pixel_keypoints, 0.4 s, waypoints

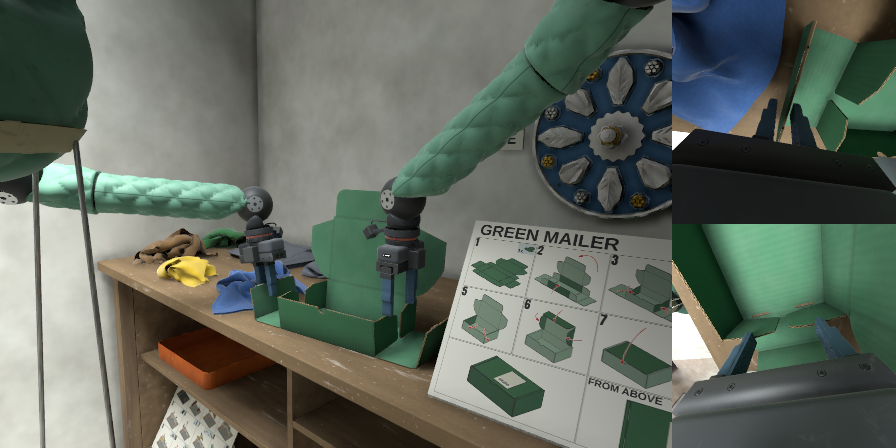R 126 157 914, -1 99 15, 59 -12 80, 83. L -162 160 1102, 16 99 4, 79 -10 -60, 20. Base. Camera 379, 1 -99 -15

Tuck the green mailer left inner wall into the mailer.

R563536497547636494574614500 L424524500435598505429598495 B500500500
